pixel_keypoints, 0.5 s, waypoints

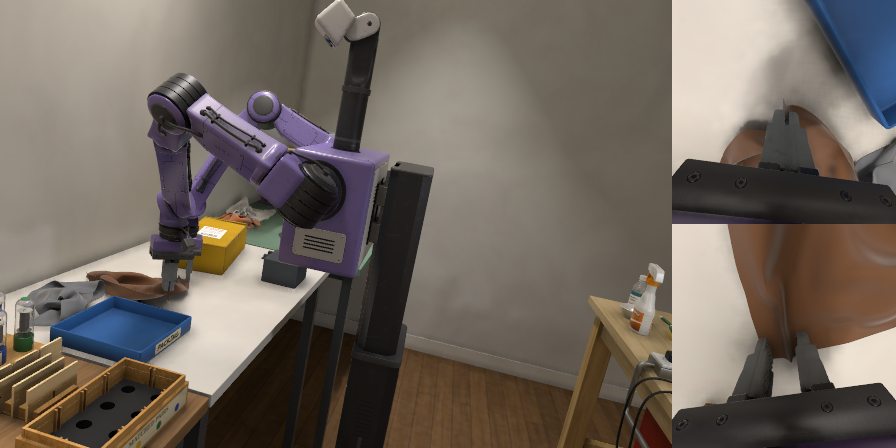R -438 149 1500, -17 96 22, -95 -10 -29, 28. L -414 150 1312, -17 96 22, -87 -4 -49, 2. Base. Camera 554, 17 -96 -22

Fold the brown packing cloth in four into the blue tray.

R349517501351578499339577502 L336520500326589499338589502 B500500500
